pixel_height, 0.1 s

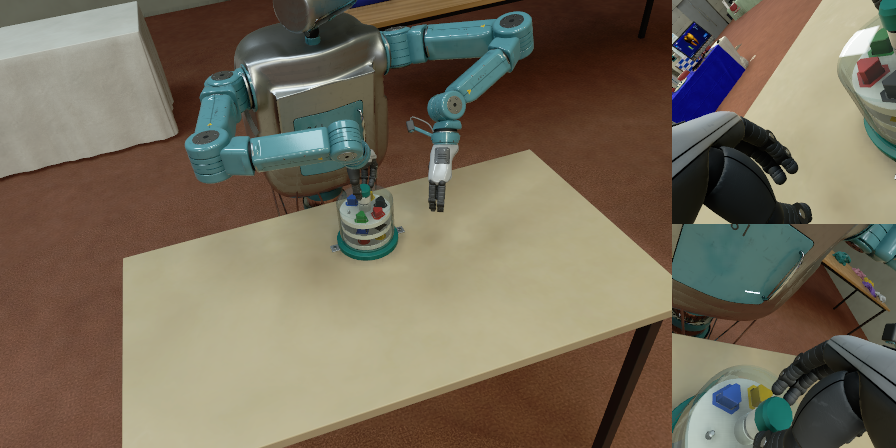R -16 779 1063, -1 100 0, 41 0 91, 38, tips 15 20 124, 24 73 125, 6 73 125. L 159 830 1056, 0 100 0, 17 0 99, 29, tips 15 -24 124, 24 -69 125, 7 -69 125. Base. Camera 941, -7 64 77, 99 10 0

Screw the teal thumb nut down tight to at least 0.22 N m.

R362187162500503500493t500502500i500495500m500495500 L436200111500500500501t500500500i500500500m500500500 B500500500
